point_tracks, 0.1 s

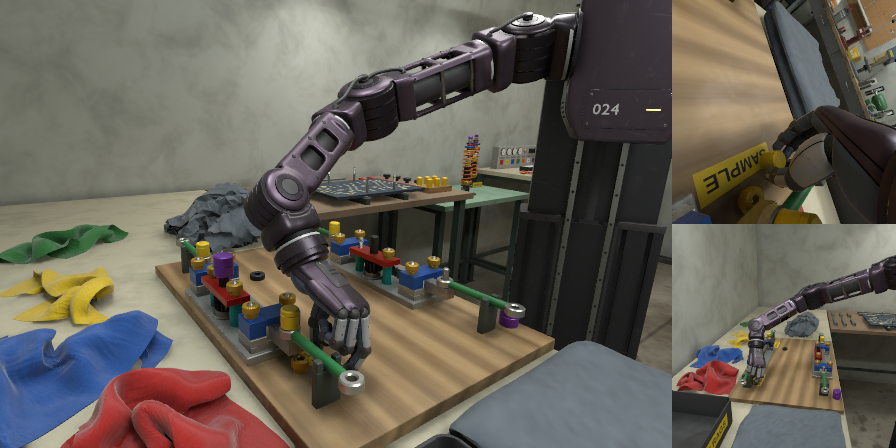R -2 160 484, -13 99 1, 91 13 -39, 18, tips 12 22 105, 20 53 106, 5 52 106, -8 34 55, -18 33 50. Base. Camera 319, 3 -97 -25
0: (347.4, 258.5, 0.482)
1: (318.7, 357.6, 0.491)
2: (348.7, 366.0, 0.476)
3: (0.012, 0.022, 0.105)
4: (0.020, 0.053, 0.106)
5: (0.005, 0.052, 0.106)
6: (-0.008, 0.034, 0.055)
7: (-0.018, 0.033, 0.050)
base: (0.000, 0.000, 0.000)

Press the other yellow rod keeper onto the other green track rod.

0: (347.1, 259.0, 0.482)
1: (325.1, 360.0, 0.488)
2: (341.4, 364.6, 0.480)
3: (0.014, 0.041, 0.099)
4: (0.019, 0.046, 0.103)
5: (0.005, 0.046, 0.102)
6: (-0.008, 0.034, 0.053)
7: (-0.017, 0.033, 0.048)
